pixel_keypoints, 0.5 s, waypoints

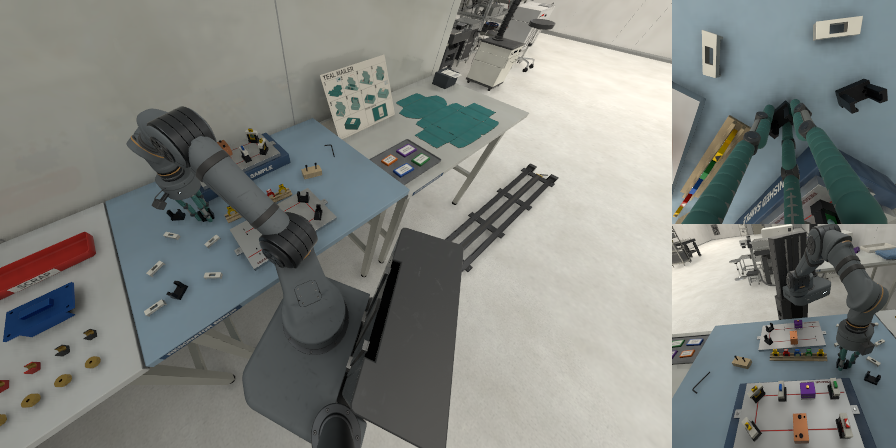R -478 -31 818, 0 58 81, -92 32 -23, 31. Base. Camera 663, 0 -58 -81

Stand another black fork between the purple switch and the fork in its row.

R354431417378469424366471431
